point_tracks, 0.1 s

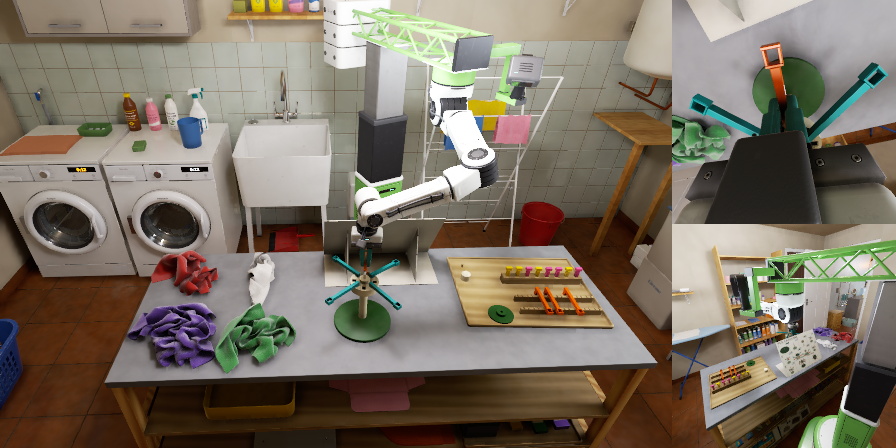R 96 122 1397, 0 83 56, 100 5 -7, 9. Base. Camera 1074, 0 -83 -56
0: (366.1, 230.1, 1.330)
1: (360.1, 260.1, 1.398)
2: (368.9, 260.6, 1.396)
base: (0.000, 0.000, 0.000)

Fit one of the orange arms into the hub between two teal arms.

0: (366.1, 230.2, 1.330)
1: (357.8, 260.1, 1.399)
2: (371.3, 260.8, 1.396)
